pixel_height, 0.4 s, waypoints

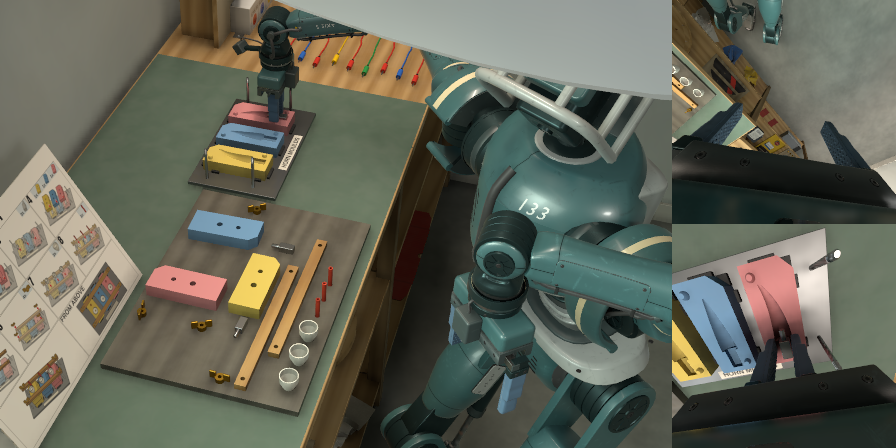R -81 1289 1802, 0 100 0, 25 0 97, 21. L 217 991 854, 0 100 0, 42 0 -91, 110. Base. Camera 1336, 2 66 75, 100 -4 0

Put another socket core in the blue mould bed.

R275109053500500500505 L481367345 B500500500
